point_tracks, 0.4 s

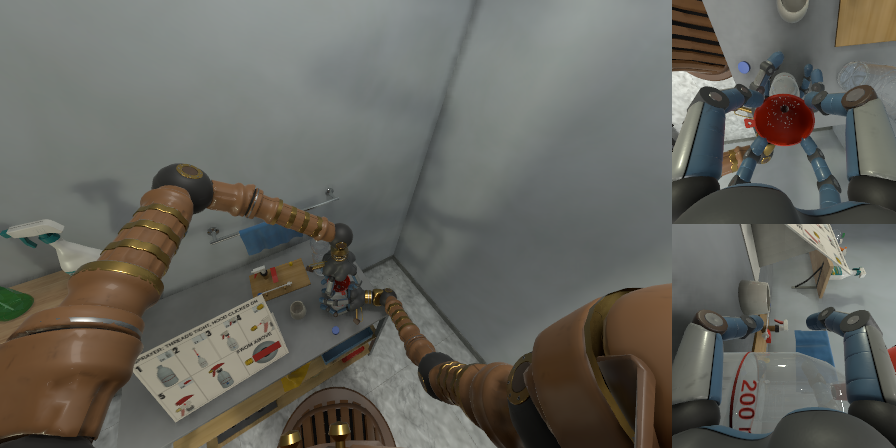R -52 318 1004, -100 -3 3, 3 -100 -4, 88, tips 0 -53 179, 55 0 179, 0 55 179, -55 0 179. L 12 229 903, 0 68 73, -89 -34 31, 84, tips 0 52 178, 53 0 178, 0 -52 178, -52 0 178. Base. Camera 1038, 0 -68 -74
0: (350.2, 295.2, 1.000)
1: (323.0, 305.9, 1.006)
2: (323.8, 282.0, 1.002)
3: (0.000, -0.053, 0.179)
4: (0.055, 0.000, 0.179)
5: (0.000, 0.055, 0.179)
6: (-0.055, 0.000, 0.179)
10: (338.4, 263.6, 0.815)
11: (326.7, 274.6, 0.919)
12: (349.8, 285.3, 0.887)
13: (0.000, 0.052, 0.178)
14: (0.053, 0.000, 0.178)
15: (0.000, -0.052, 0.178)
16: (-0.052, 0.000, 0.178)
base: (0.000, 0.000, 0.000)

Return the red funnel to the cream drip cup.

0: (350.2, 295.2, 1.000)
1: (323.1, 304.1, 1.006)
2: (323.7, 283.9, 1.002)
3: (0.000, -0.043, 0.179)
4: (0.047, 0.000, 0.179)
5: (0.000, 0.047, 0.179)
6: (-0.047, 0.000, 0.179)
10: (338.4, 263.6, 0.815)
11: (328.3, 275.3, 0.917)
12: (348.1, 284.6, 0.889)
13: (0.000, 0.046, 0.176)
14: (0.042, 0.000, 0.176)
15: (0.000, -0.042, 0.176)
16: (-0.042, 0.000, 0.176)
